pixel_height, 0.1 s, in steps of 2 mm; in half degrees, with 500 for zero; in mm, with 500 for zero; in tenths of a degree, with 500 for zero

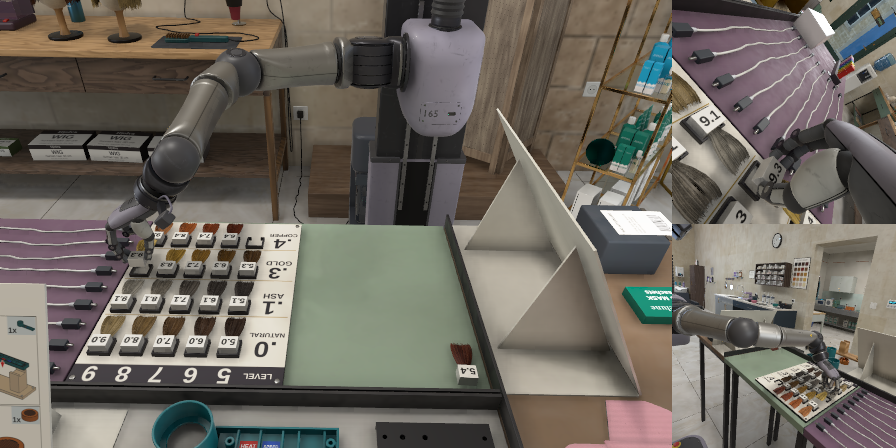R -334 520 636, 0 100 1, -100 0 1, 22, tips 12 21 105, 20 55 106, 5 57 105, -8 35 50. Base. Camera 1433, 1 58 82, 100 -1 0

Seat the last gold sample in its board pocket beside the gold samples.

R135254455500504501485t501508498i499496499m500498499r500500500 B500500500
